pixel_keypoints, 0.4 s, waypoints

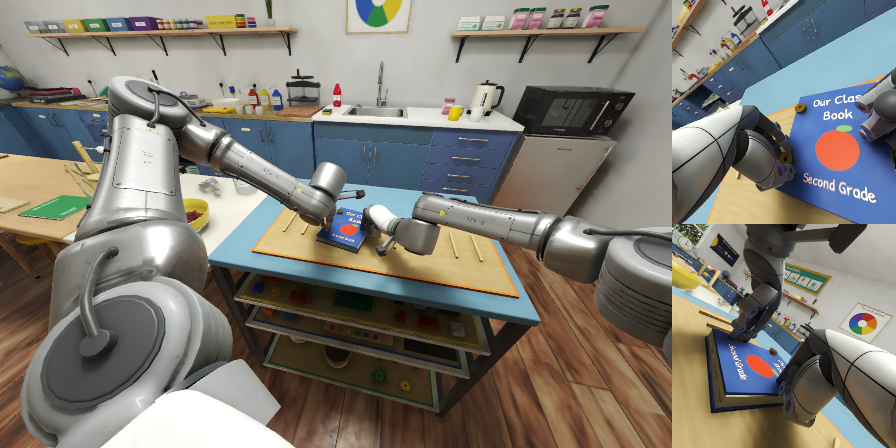R 90 16 734, -25 38 89, -37 -89 27, 0, tips 22 48 87, 18 56 136, 6 47 81, -11 36 72. L -31 4 735, -1 81 59, 23 57 -79, 15, tips 16 -35 134, 26 -66 135, 6 -66 134, -11 -44 64. Base. Camera 489, 0 -80 -59

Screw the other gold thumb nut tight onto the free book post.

R542486509528513507525505507t500501501i501496499m500500500r500500500 L489453501488503511492499492t500481494i498510497m501508497r500499497 B500500500
